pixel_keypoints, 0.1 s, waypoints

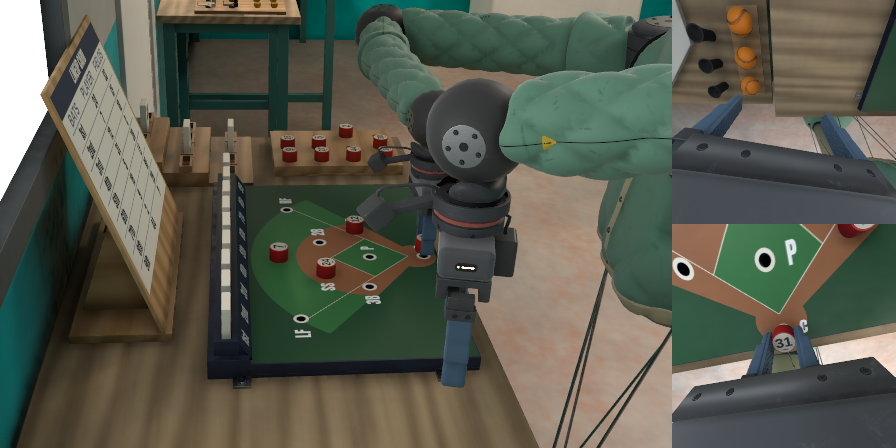R 143 29 1433, -4 89 45, -10 -45 88, 28. L 113 106 851, -4 89 46, 13 -45 88, 110. Base. Camera 1538, 4 -89 -45

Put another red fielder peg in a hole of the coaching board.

R594433503589543506585526500 L630498500618613500616725500 B500500500
